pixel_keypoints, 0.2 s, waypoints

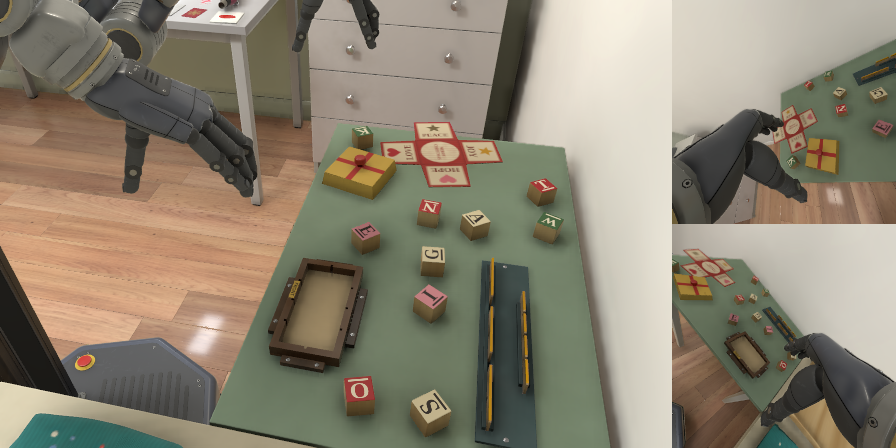R -154 -48 594, 1 76 65, 99 -9 10, 96, tips 15 -12 123, 21 106 124, 4 106 125, -13 107 122, -28 104 102. L -2 -288 899, 1 76 65, -99 9 -10, 96, tips 15 12 123, 21 -106 124, 4 -106 125, -13 -107 122, -28 -104 102. Base. Camera 626, -1 -76 -65

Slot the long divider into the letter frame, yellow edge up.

R333267505298434504410420504 L498124505462231504534225504 B545554445
